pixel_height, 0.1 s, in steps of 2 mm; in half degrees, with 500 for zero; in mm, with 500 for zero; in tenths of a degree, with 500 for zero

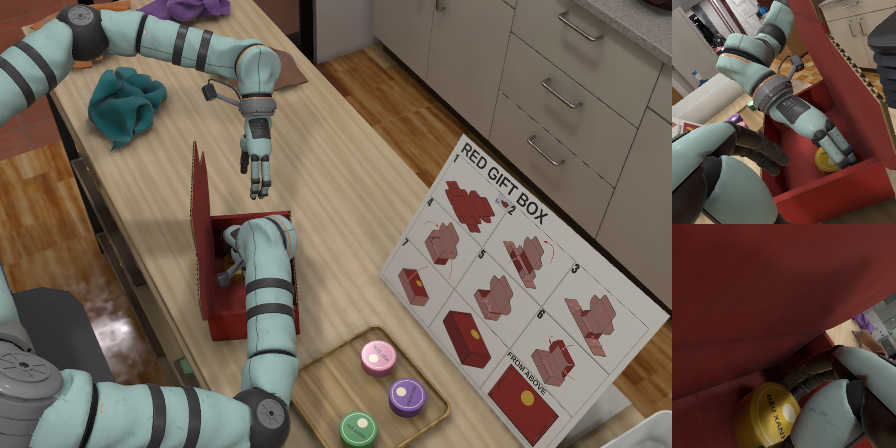R -169 1024 847, -5 99 9, -49 -11 86, 53, tips 13 6 105, 18 72 105, 3 72 105. L -148 924 953, -20 96 -17, -37 9 92, 62, tips 12 -2 104, 18 -76 105, 4 -76 105. Base. Camera 1897, 0 74 68, 100 0 0

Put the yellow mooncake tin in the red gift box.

R237262437500500500502t500499500i500503500m500503500 L249180487500500500500t500499500i500500500m500500500 B500500500
